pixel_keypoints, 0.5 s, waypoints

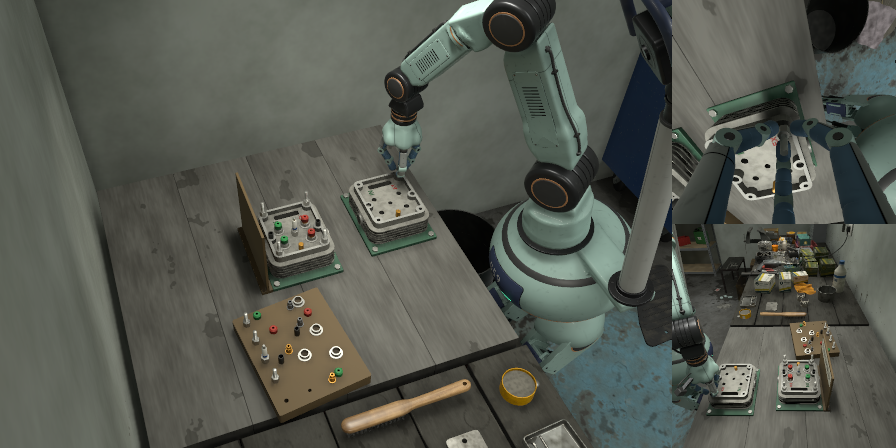R 154 -137 1770, 0 69 72, 89 33 -32, 16, tips 0 -16 147, 15 8 146, -14 7 146. Base. Camera 1287, 1 -69 -73

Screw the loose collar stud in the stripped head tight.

R565357500553413499571417502t500495500i503502500m496503500 B500500500
